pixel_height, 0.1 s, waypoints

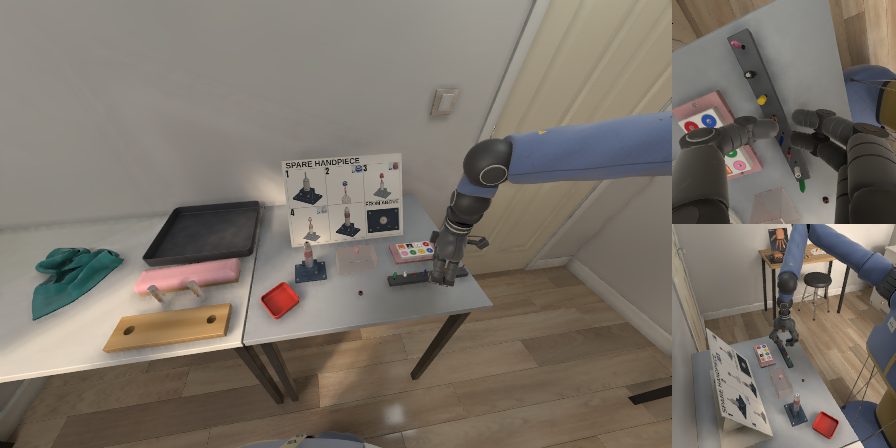R 298 554 412, 0 100 0, -29 0 -96, 13, tips 0 -18 157, 15 18 160, -15 18 160. Base. Camera 598, 0 66 75, 100 0 0

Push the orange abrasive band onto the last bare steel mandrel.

R435272040500500500502t500498502i500499500m500499500 B500500500
